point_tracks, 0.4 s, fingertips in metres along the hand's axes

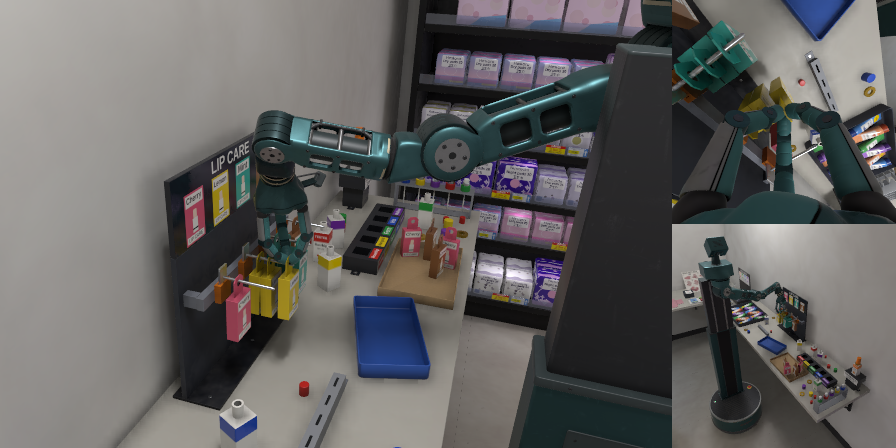R -88 56 989, 8 92 37, 21 35 -91, 0, tips 0 -8 151, 9 5 153, -6 4 151. Base. Camera 708, 5 -91 -41
0: (278.3, 191.3, 0.944)
1: (285.6, 252.0, 0.998)
2: (287.0, 256.5, 0.980)
3 thumb: (0.000, -0.008, 0.151)
4 index: (0.009, 0.005, 0.153)
5 middle: (-0.006, 0.004, 0.151)
base: (0.000, 0.000, 0.000)

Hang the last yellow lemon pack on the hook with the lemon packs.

0: (269.6, 190.3, 0.949)
1: (277.2, 250.8, 1.003)
2: (278.5, 255.2, 0.985)
3 thumb: (0.000, -0.001, 0.148)
4 index: (-0.004, -0.002, 0.146)
5 middle: (0.003, -0.002, 0.145)
